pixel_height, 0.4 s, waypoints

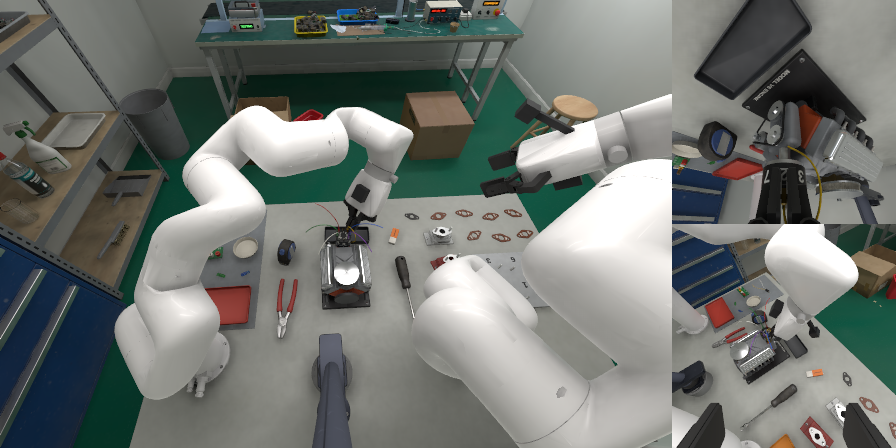R 301 378 378, -67 70 26, 48 14 86, 89. L 49 636 448, -38 82 -42, 74 0 -67, 4. Camera 797, 0 82 57, 100 0 0

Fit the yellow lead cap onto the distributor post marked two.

L352222161501500499515
